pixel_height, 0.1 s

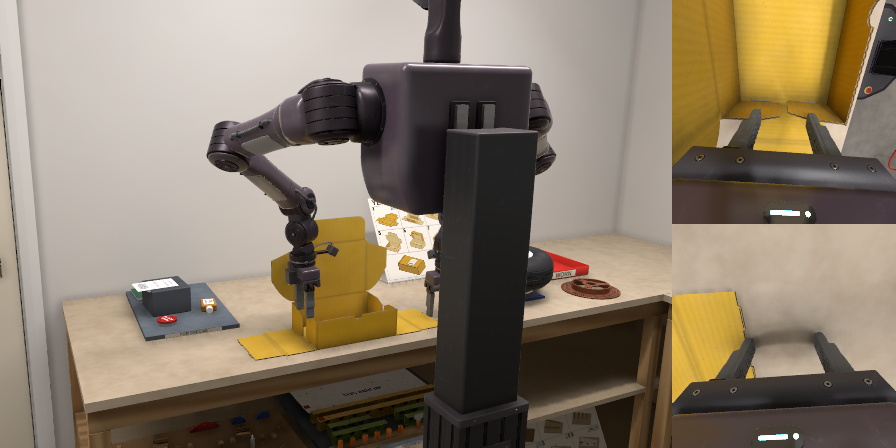R 317 651 1798, -4 100 8, 90 0 44, 75. L -72 580 1599, 4 100 2, 42 0 -91, 56. Base. Camera 664, 0 22 98, 100 -1 0

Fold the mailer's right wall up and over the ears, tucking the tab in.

R440306024500500504500 L304311076500500499501 B500500500
